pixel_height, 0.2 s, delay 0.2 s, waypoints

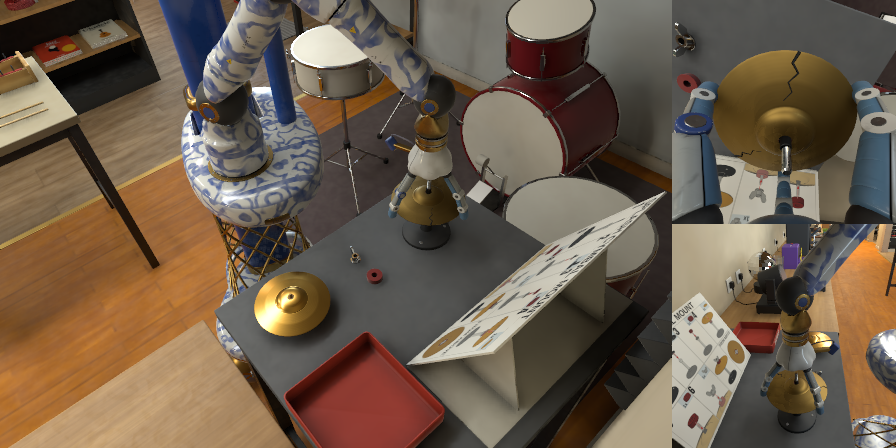R 129 718 736, 0 100 0, 92 0 39, 142, tips 0 -83 147, 74 42 145, -73 42 145. Base. Camera 824, -7 72 69, 100 9 0

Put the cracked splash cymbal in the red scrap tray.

R427198107500500500471t500521505i472484507m527484507 B500500500
